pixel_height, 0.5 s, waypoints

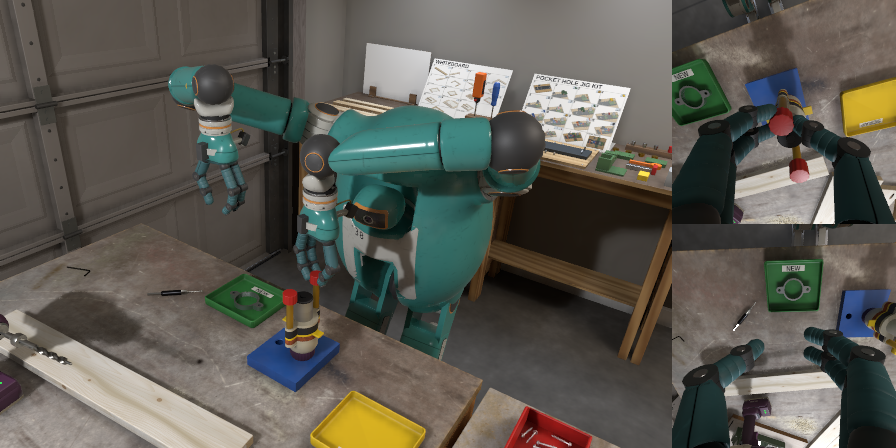R -215 458 977, -1 100 0, 83 1 -56, 41, tips 0 -30 145, 12 29 146, -12 29 146. L -11 536 836, 0 100 0, 58 0 -82, 13, tips 0 15 144, 12 -15 145, -12 -15 145. Base. Camera 721, 2 45 89, 100 -4 0

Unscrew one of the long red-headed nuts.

R219200263500500500501t500500500i500500500m500500500 L317274187500481500504t500503500i500498500m500497500 B500500500
